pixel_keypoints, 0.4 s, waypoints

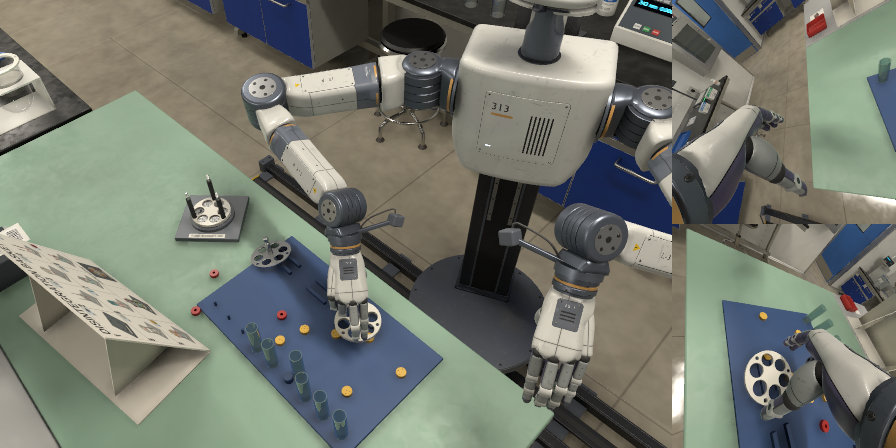R 44 175 1117, 5 67 74, 6 74 -67, 96, tips 15 -12 123, 24 106 124, 7 107 125, -10 41 66, -22 39 60. L 308 212 837, 6 67 74, 36 -70 61, 96, tips 15 12 123, 21 -106 124, 4 -106 125, -13 -107 122, -28 -104 102. Base. Camera 1008, -6 -67 -74

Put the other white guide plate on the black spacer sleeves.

R520591527518607524524677525t500501501i500500500m500500501r500500500l500500500 L718641500 B500500500
